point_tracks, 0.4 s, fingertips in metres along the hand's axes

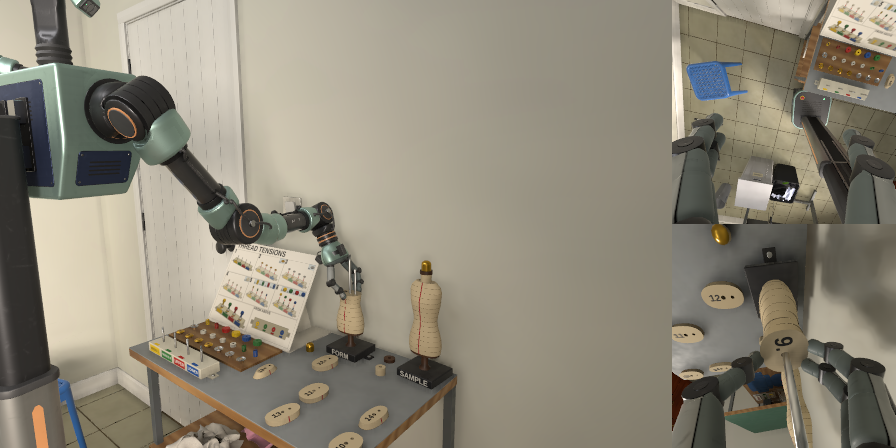R 39 193 1284, 39 92 -6, 67 -24 70, 43, tips 0 -31 145, 12 32 147, -12 27 146. L -737 -168 1355, 2 99 16, 87 7 -50, 126, tips 0 75 145, 12 -74 147, -12 -74 147. Base. Camera 591, -2 -99 -16
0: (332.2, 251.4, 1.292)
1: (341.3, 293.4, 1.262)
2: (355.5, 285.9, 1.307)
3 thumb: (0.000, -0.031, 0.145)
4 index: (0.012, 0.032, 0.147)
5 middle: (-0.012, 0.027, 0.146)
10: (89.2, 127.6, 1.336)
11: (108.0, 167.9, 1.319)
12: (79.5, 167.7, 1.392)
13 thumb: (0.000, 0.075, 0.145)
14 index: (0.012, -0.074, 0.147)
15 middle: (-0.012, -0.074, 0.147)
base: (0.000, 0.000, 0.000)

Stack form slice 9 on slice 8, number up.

0: (332.6, 251.3, 1.292)
1: (340.4, 294.0, 1.259)
2: (356.5, 285.6, 1.310)
3 thumb: (0.000, -0.035, 0.146)
4 index: (0.012, 0.037, 0.147)
5 middle: (-0.012, 0.032, 0.146)
10: (89.1, 127.6, 1.336)
11: (107.9, 167.9, 1.319)
12: (79.4, 167.6, 1.392)
